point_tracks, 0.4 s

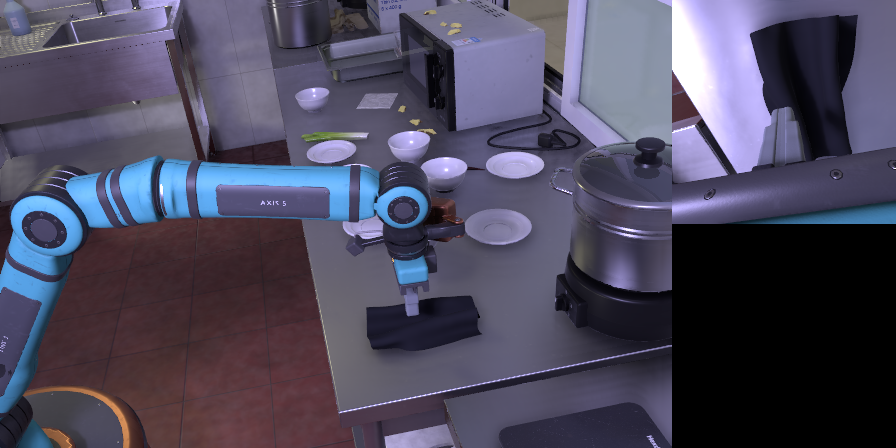R 131 143 1119, 13 84 53, -8 -52 85, 0. Camera 800, -13 -84 -52
0: (406.1, 249.3, 1.055)
1: (412.1, 309.9, 1.110)
2: (410.0, 302.6, 1.127)

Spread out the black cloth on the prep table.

0: (416.0, 281.0, 1.079)
1: (421.5, 338.9, 1.133)
2: (419.3, 331.3, 1.150)
